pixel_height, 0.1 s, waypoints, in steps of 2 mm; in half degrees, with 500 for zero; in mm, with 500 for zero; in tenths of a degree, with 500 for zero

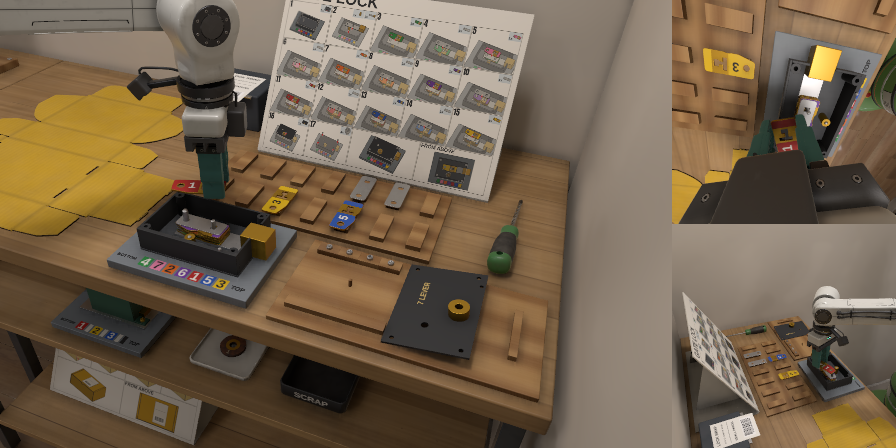R -151 427 662, 0 100 0, 2 0 -100, 31. Base. Camera 1368, 2 60 80, 100 -4 0

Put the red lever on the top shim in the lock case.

R214200467500540500469 B501500500
